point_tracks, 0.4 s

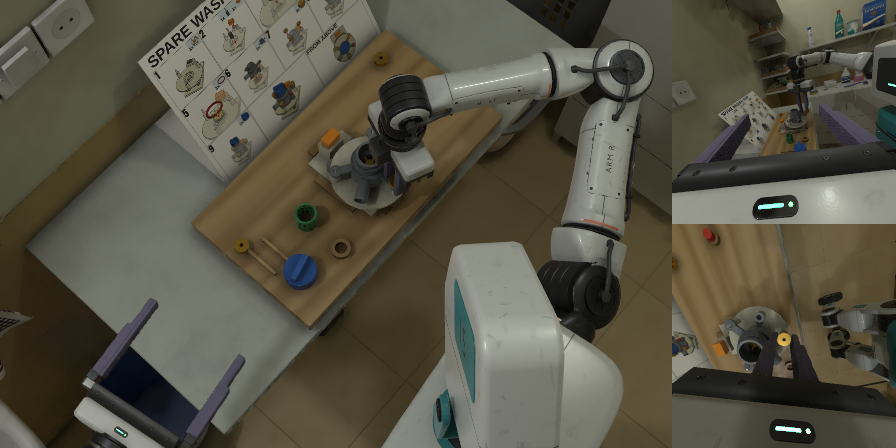R 99 -73 1475, 2 36 93, 43 84 -33, 24. L -189 149 1195, 52 -77 36, 85 52 -12, 128. Camera 1493, -2 -36 -93
0: (398.8, 145.8, 1.363)
1: (389.5, 167.1, 1.483)
2: (401.5, 189.3, 1.468)
10: (137.5, 412.8, 1.152)
11: (239.0, 365.8, 1.186)
12: (146.1, 306.0, 1.204)

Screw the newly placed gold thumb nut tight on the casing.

0: (399.3, 144.8, 1.363)
1: (388.0, 162.4, 1.485)
2: (403.8, 192.3, 1.465)
10: (137.5, 412.6, 1.152)
11: (239.0, 365.8, 1.186)
12: (146.3, 305.8, 1.204)
